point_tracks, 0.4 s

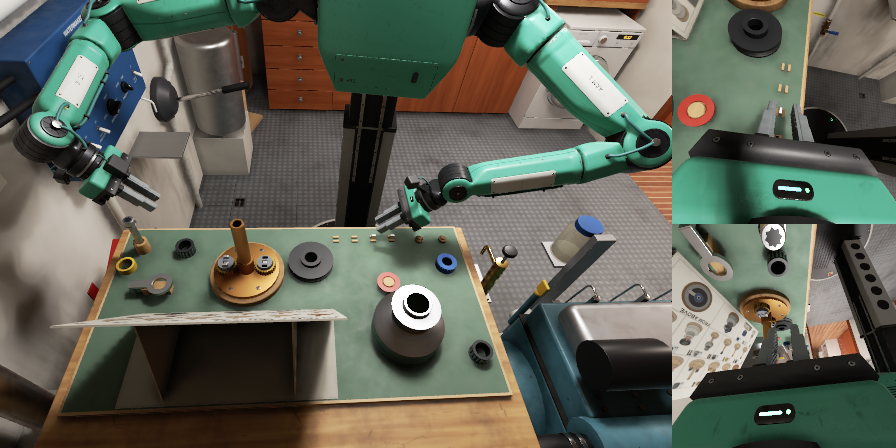R -395 -50 784, 59 50 64, -6 -76 65, 20. L 117 0 943, -76 45 47, -6 -77 64, 22. Base. Camera 1685, 6 -65 -76
0: (93.4, 166.3, 0.708)
1: (147.6, 206.5, 0.771)
2: (152.6, 193.1, 0.797)
10: (420.9, 200.4, 0.887)
11: (379.3, 216.7, 0.957)
12: (381.6, 229.2, 0.930)
base: (0.000, 0.000, 0.000)

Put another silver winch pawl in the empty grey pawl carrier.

0: (93.7, 166.4, 0.708)
1: (147.8, 206.6, 0.772)
2: (152.8, 193.1, 0.797)
10: (413.4, 209.5, 0.907)
11: (373.2, 224.8, 0.977)
12: (375.2, 237.3, 0.950)
